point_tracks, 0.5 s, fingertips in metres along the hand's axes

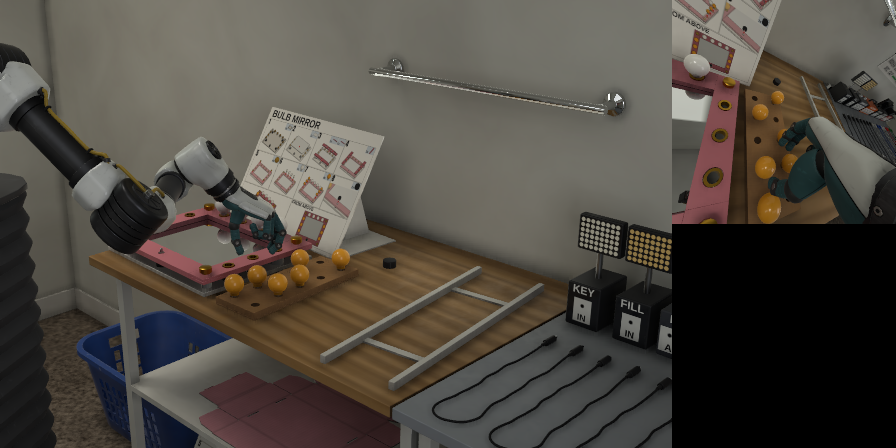R -163 48 1876, 0 94 33, 97 -8 21, 49, tips 15 15 124, 23 79 125, 7 79 126, -10 40 66, -21 39 60. Base. Camera 779, -1 -94 -34
0: (253.0, 190.1, 1.836)
1: (238.1, 247.7, 1.869)
2: (271.5, 244.9, 1.883)
3 thumb: (0.015, 0.015, 0.124)
4 index: (0.023, 0.079, 0.125)
5 middle: (0.007, 0.079, 0.126)
6 ring: (-0.010, 0.040, 0.066)
7 little: (-0.021, 0.039, 0.060)
base: (0.000, 0.000, 0.000)

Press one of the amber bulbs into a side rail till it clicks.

0: (254.3, 211.9, 1.852)
1: (239.5, 268.5, 1.885)
2: (272.7, 265.5, 1.900)
4 index: (0.023, 0.078, 0.125)
